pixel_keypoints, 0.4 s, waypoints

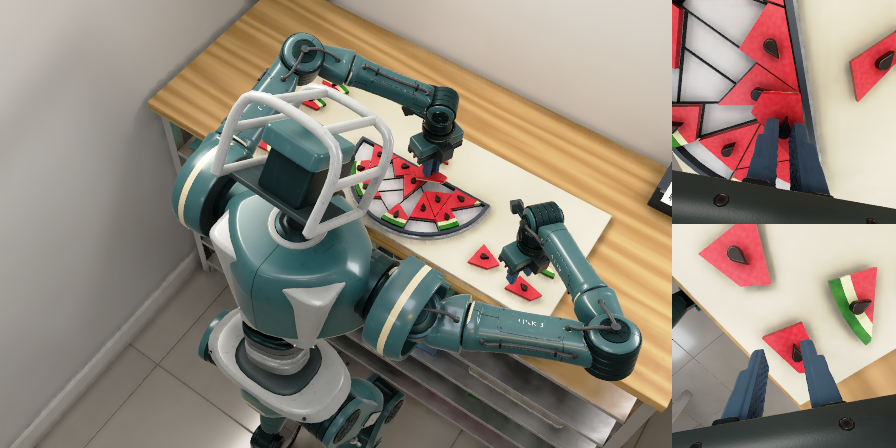R 380 103 1661, -1 53 85, 87 -40 27, 30. L 212 -123 1792, -1 56 83, 87 -41 29, 11. Base. Camera 1521, 0 -54 -84

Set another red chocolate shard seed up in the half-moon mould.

R702537500679590499698573500 L608374500606422500597429500 B499500500
